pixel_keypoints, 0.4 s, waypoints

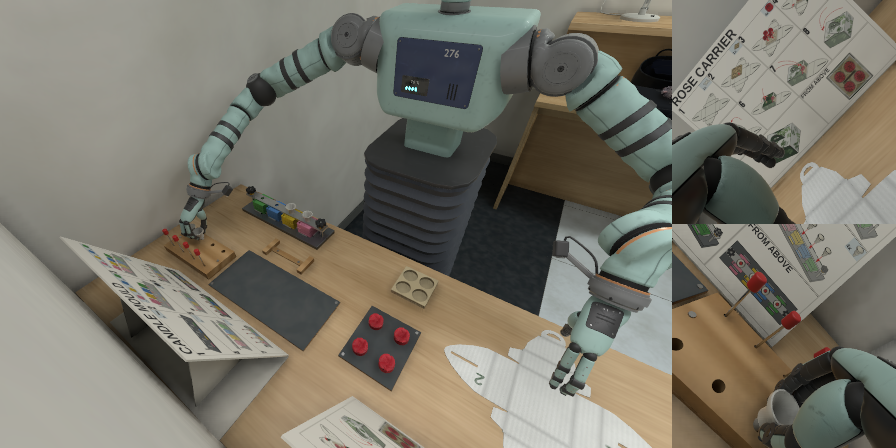R -408 28 910, 3 74 68, -58 56 -59, 12, tips 12 28 104, 20 53 105, 5 52 104. L 354 208 475, 3 74 68, 56 -58 60, 81, tips 13 10 103, 18 -89 104, 3 -89 105. Base. Camera 1467, -3 -74 -67

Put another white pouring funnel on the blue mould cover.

R362438486378487482372492489t502512496i499493498m500496499 L767635500 B500500500
